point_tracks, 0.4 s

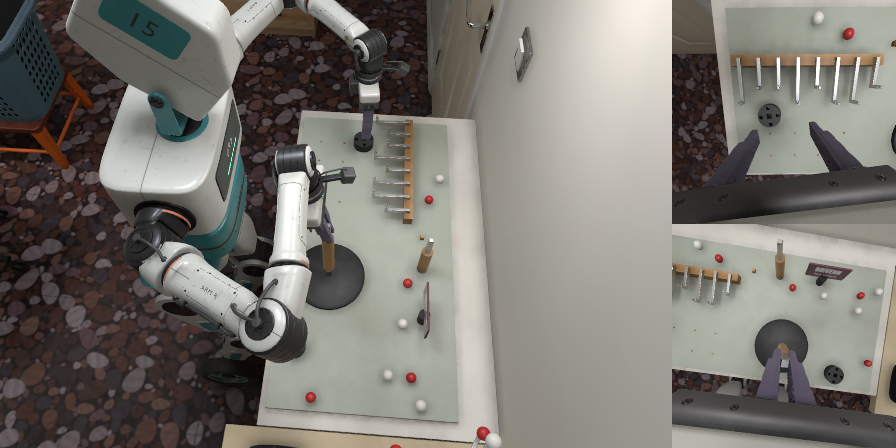R -19 20 1129, 21 50 84, -7 86 -50, 11. L 79 -280 1402, 0 50 87, 6 86 -50, 84. Base. Camera 1235, 0 -50 -87
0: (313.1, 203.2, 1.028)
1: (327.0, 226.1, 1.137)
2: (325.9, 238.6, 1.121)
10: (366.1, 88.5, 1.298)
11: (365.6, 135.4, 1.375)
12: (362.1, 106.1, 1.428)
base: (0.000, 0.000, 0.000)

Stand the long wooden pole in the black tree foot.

0: (313.2, 204.4, 1.033)
1: (326.8, 229.3, 1.139)
2: (326.0, 237.2, 1.129)
10: (365.9, 88.5, 1.297)
11: (365.5, 135.4, 1.375)
12: (362.0, 106.1, 1.427)
